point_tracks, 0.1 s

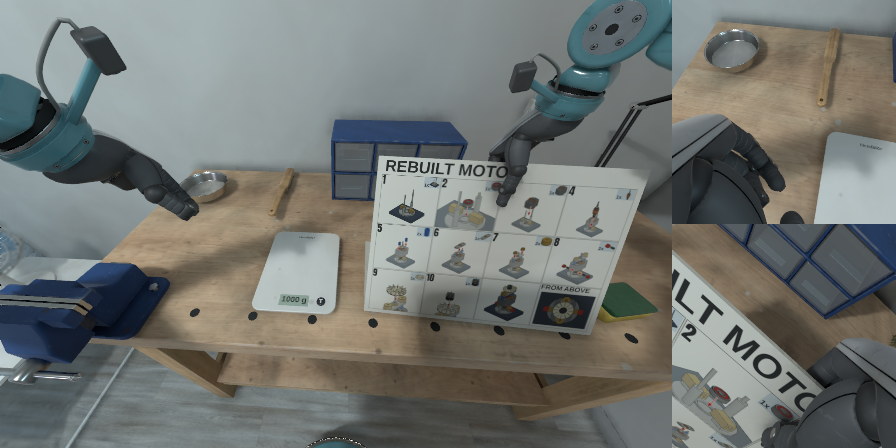R 280 -42 380, -7 97 23, 12 -22 97, 0, tips 16 43 123, 21 54 125, 6 55 124. L -197 -13 320, 58 64 51, 51 20 -84, 11, tips 17 -28 106, 18 -66 107, 6 -43 75. Base. Head 0 43. Camera 472, 0 -73 -68
0: (518.0, 121.8, 0.352)
1: (503.7, 198.6, 0.370)
2: (496.6, 197.3, 0.389)
3: (0.016, 0.043, 0.123)
4: (0.021, 0.054, 0.125)
5: (0.006, 0.055, 0.124)
10: (105.5, 145.8, 0.260)
11: (197.5, 216.0, 0.307)
12: (197.6, 212.3, 0.333)
13: (0.017, -0.028, 0.106)
14: (0.018, -0.066, 0.107)
15: (0.006, -0.043, 0.075)
base: (0.000, 0.000, 0.000)
head: (0.000, 0.750)

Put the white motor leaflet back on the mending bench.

0: (518.3, 120.4, 0.352)
1: (503.9, 197.3, 0.369)
2: (496.9, 196.1, 0.389)
3: (0.023, 0.086, 0.092)
4: (0.019, 0.021, 0.104)
5: (0.005, 0.039, 0.115)
10: (105.3, 145.9, 0.260)
11: (197.4, 216.1, 0.307)
12: (197.5, 212.4, 0.333)
13: (0.018, -0.028, 0.107)
15: (0.007, -0.044, 0.075)
